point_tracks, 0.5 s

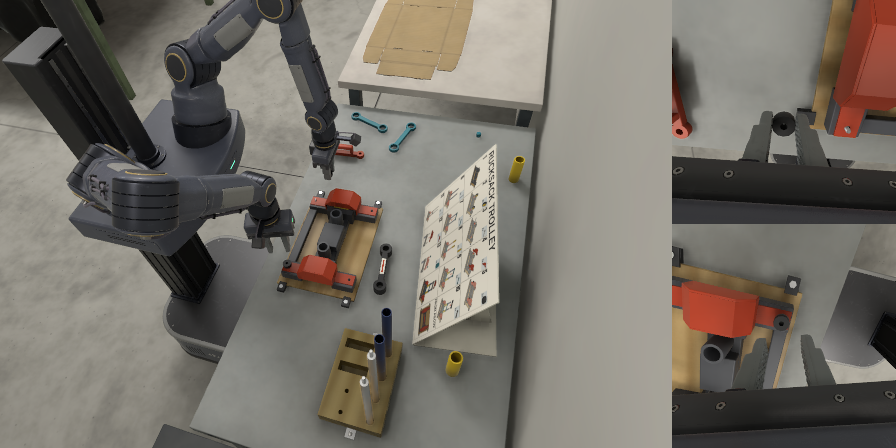R -144 58 1173, 12 60 79, -99 8 9, 33. L -20 -154 1382, 8 57 81, -29 79 -53, 22. Base. Camera 1095, -10 -59 -80
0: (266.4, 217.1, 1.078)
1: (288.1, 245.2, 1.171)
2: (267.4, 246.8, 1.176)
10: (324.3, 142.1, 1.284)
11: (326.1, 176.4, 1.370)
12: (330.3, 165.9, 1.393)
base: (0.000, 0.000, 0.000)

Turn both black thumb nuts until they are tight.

0: (271.8, 224.9, 1.104)
1: (293.0, 247.9, 1.205)
2: (270.7, 256.8, 1.196)
10: (308.7, 158.9, 1.244)
11: (312.7, 190.5, 1.335)
12: (315.0, 185.1, 1.347)
